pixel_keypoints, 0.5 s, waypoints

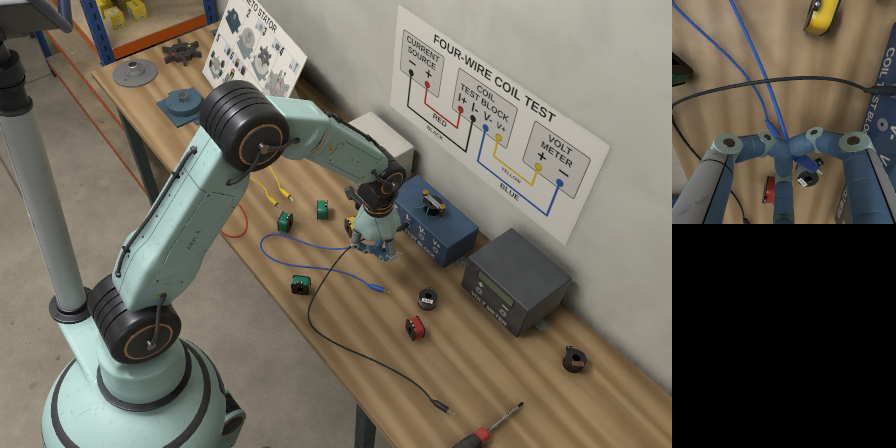R 84 61 1356, 1 63 77, 99 -11 8, 0, tips 0 1 130, 8 8 131, -7 4 131. Base. Camera 1173, 0 -64 -77

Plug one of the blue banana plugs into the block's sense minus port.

R547481503541537501554527507t500515487i479485480m520489480 B500500500
